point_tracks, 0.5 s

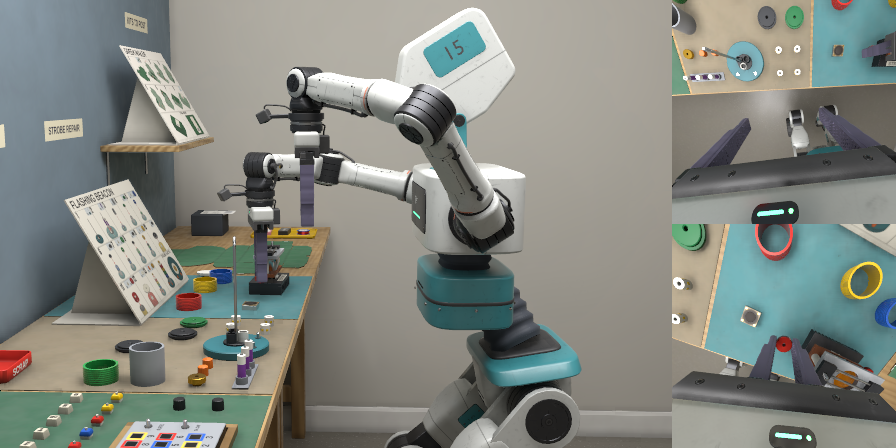R -176 121 1918, 0 99 15, -20 -15 97, 28. L -58 -18 1621, 0 99 16, -5 -16 99, 128. Base. Camera 476, 0 -99 -15
0: (259.3, 224.0, 1.900)
1: (261.1, 276.6, 1.895)
2: (258.9, 272.3, 1.942)
10: (305.5, 153.6, 1.602)
11: (305.5, 208.9, 1.694)
12: (306.4, 219.7, 1.548)
base: (0.000, 0.000, 0.000)

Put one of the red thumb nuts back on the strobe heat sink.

0: (261.1, 183.2, 1.919)
1: (263.2, 234.1, 1.928)
2: (261.0, 232.8, 1.947)
10: (305.6, 153.5, 1.602)
11: (305.5, 208.9, 1.694)
12: (306.5, 219.6, 1.548)
